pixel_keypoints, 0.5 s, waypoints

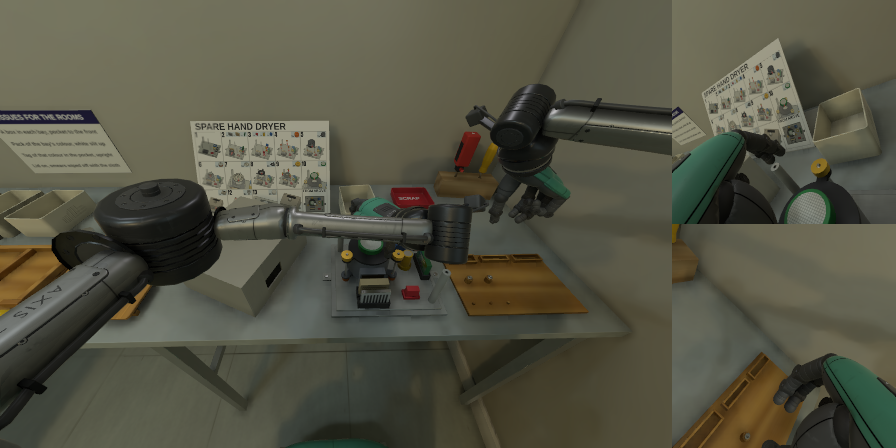R 345 -16 452, -1 75 66, 98 -12 14, 34, tips 15 22 124, 23 71 125, 7 72 126, -10 40 66, -21 39 60. L 79 18 493, -10 48 87, 51 78 -37, 96, tips 15 12 123, 24 -105 124, 6 -106 125, -10 -40 66, -22 -39 60. Base. Camera 481, 0 -75 -66

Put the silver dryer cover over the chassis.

R705403500656489499681484501t500500500i500500500m500500500r500500500l500500500 L516448501520527495496480489t500485501i500514501m500515500r500500500l500500501 B500500500
